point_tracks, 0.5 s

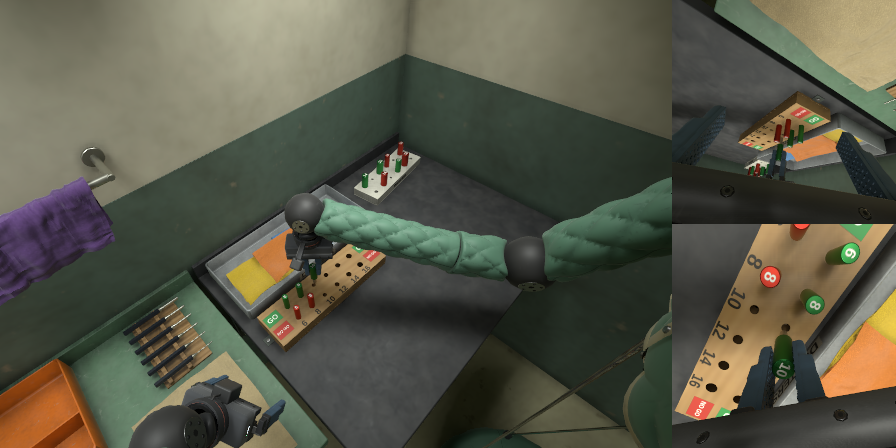R -60 119 923, 4 68 73, -100 2 4, 18. L -155 307 637, 25 16 95, -93 -24 29, 110. Base. Camera 854, -4 -68 -73
0: (307.7, 238.7, 0.836)
1: (319.4, 268.6, 0.923)
2: (304.8, 268.8, 0.924)
10: (209.5, 418.0, 0.522)
11: (218.8, 380.2, 0.655)
12: (280.8, 407.8, 0.618)
base: (0.000, 0.000, 0.000)

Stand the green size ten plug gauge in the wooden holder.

0: (306.2, 240.3, 0.833)
1: (316.9, 270.1, 0.920)
2: (304.5, 270.3, 0.921)
10: (209.8, 417.5, 0.522)
11: (219.1, 379.9, 0.655)
12: (281.0, 407.5, 0.618)
